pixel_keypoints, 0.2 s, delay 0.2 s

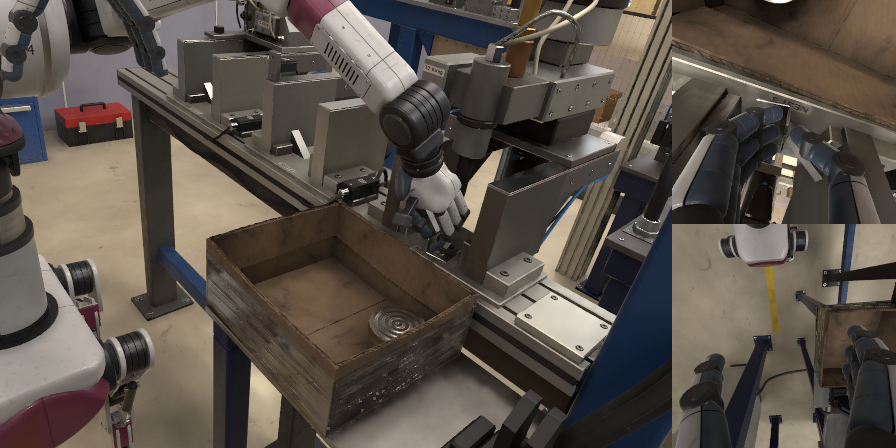R -278 -181 575, -12 86 49, 75 -25 62, 126, tips 0 -75 145, 23 74 147, 0 74 147, -23 74 147. L 160 15 841, 24 68 69, -80 -26 54, 10, tips 0 16 145, 23 -11 146, 0 -12 147, -23 -13 146. Camera 1349, 12 -86 -49

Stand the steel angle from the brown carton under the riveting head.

R238108500 L573412452564491470604508443t500519500i500478501m500479500r500481500
